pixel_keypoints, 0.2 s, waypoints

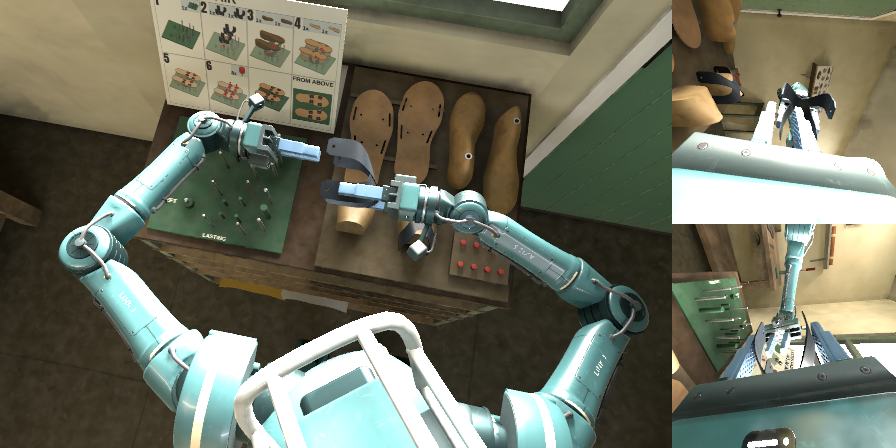R 22 -52 870, -98 -15 15, -13 -15 -98, 72. L -43 -132 927, 98 20 -5, -3 -8 -100, 24. Base. Camera 1951, 0 -26 -97

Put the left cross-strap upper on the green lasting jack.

R579469505512458487512446496 L415376500476391500477399500
